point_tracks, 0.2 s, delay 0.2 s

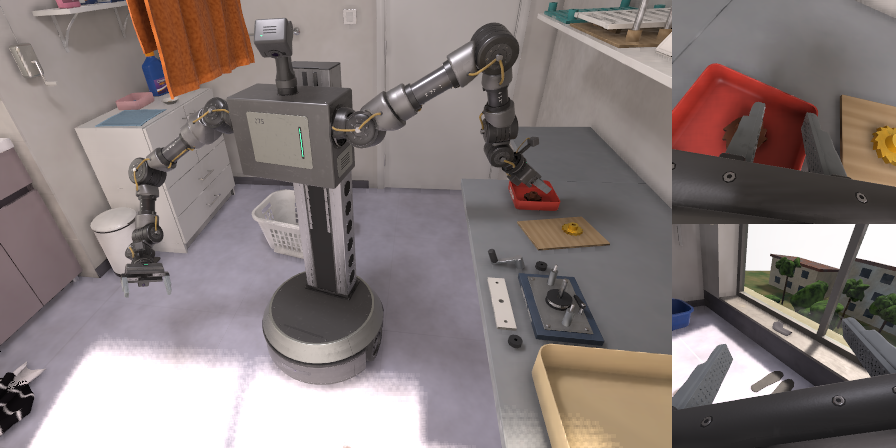R -590 212 1203, 48 52 -70, -81 -4 -59, 110. L 659 -122 1219, 82 45 34, 4 56 -83, 38. Base. Camera 1514, -7 -83 -56
0: (142.6, 267.4, 1.287)
1: (169.5, 289.1, 1.241)
2: (124.2, 291.7, 1.164)
10: (516.8, 165.6, 1.178)
11: (546.1, 189.0, 1.194)
12: (537.3, 180.4, 1.243)
base: (0.000, 0.000, 0.000)

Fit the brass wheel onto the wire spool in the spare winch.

0: (142.6, 267.5, 1.287)
1: (169.6, 289.1, 1.241)
2: (124.2, 291.7, 1.164)
10: (532.8, 176.1, 1.101)
11: (565.0, 202.2, 1.109)
12: (556.6, 192.3, 1.157)
